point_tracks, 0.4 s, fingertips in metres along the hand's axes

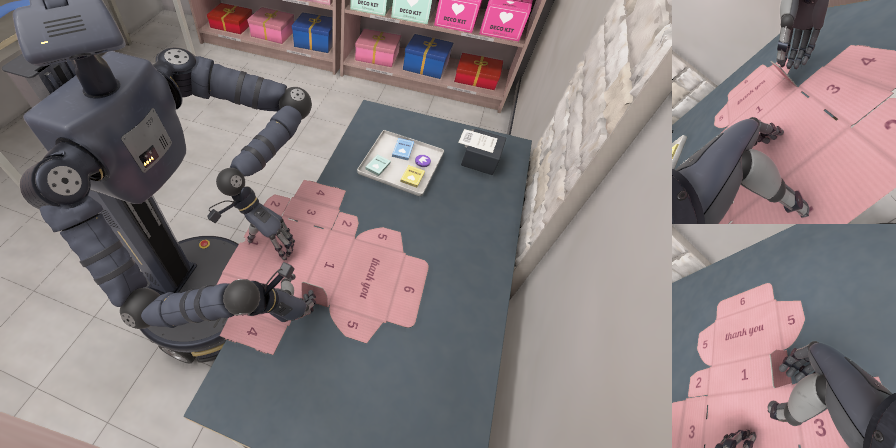R -89 157 1016, 11 -30 95, 66 74 16, 47, tips 15 16 125, 21 78 126, 4 77 126, -13 77 122, -28 78 109. L -195 67 1162, -4 66 75, -89 -37 27, 96, tips 15 12 123, 21 -106 124, 4 -108 125, -13 -107 122, -28 -104 102. Base. Camera 987, 1 -60 -80
0: (289.1, 310.0, 0.902)
1: (290.5, 276.2, 1.011)
2: (308.3, 295.2, 1.021)
3 thumb: (0.015, 0.016, 0.125)
4 index: (0.021, 0.078, 0.126)
5 middle: (0.004, 0.077, 0.126)
6 ring: (-0.013, 0.077, 0.122)
7 little: (-0.028, 0.078, 0.109)
10: (263.1, 218.5, 1.071)
11: (249.9, 238.8, 1.177)
12: (284.2, 254.3, 1.146)
13 thumb: (0.015, 0.012, 0.123)
14 index: (0.021, -0.106, 0.124)
15 middle: (0.004, -0.108, 0.125)
16 ring: (-0.013, -0.107, 0.122)
17 little: (-0.028, -0.104, 0.102)
base: (0.000, 0.000, 0.000)

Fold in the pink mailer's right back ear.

0: (260.5, 323.4, 0.867)
1: (265.0, 292.4, 0.980)
2: (282.0, 305.6, 0.985)
3 thumb: (0.015, 0.027, 0.123)
4 index: (0.021, 0.070, 0.124)
5 middle: (0.004, 0.072, 0.125)
6 ring: (-0.013, 0.075, 0.122)
7 little: (-0.028, 0.077, 0.109)
10: (267.1, 211.6, 1.053)
11: (254.6, 229.4, 1.164)
12: (285.0, 250.5, 1.124)
15 middle: (0.005, -0.102, 0.126)
